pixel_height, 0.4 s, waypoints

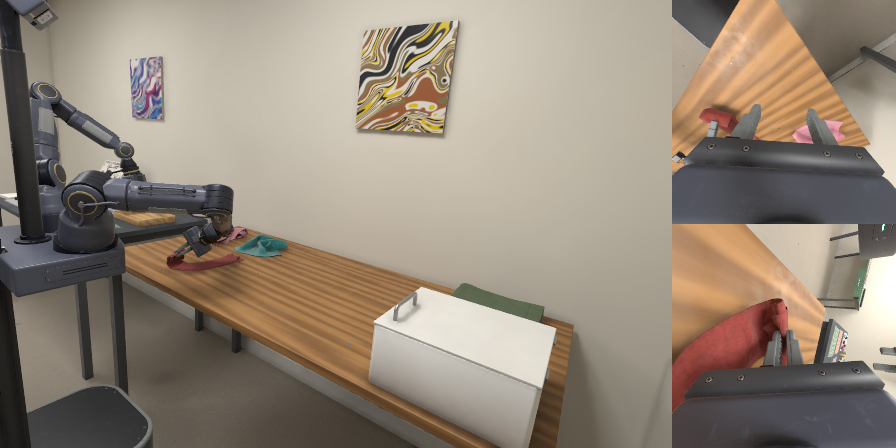R -586 490 1386, -81 58 10, -57 -82 7, 7. L -830 338 1584, 25 97 4, -15 0 99, 66. Base. Camera 550, 2 23 97, 100 -8 0

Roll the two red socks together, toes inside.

R182256044501500505499 L140201212500500500500 B500500500
